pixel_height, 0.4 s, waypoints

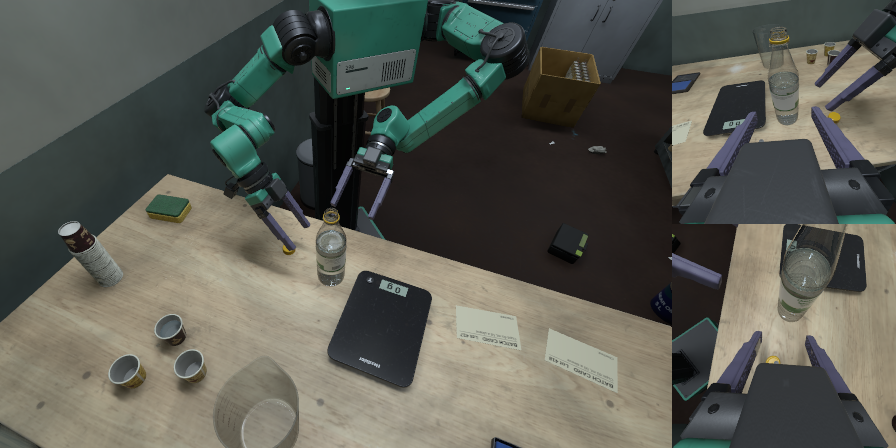R -79 591 503, 52 82 -26, -37 -6 -93, 64. L 46 548 545, -40 42 -81, -90 0 44, 80. Camera 681, 1 74 67, 100 -1 0

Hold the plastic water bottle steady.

R292233077511492529492 L341230108500500500500
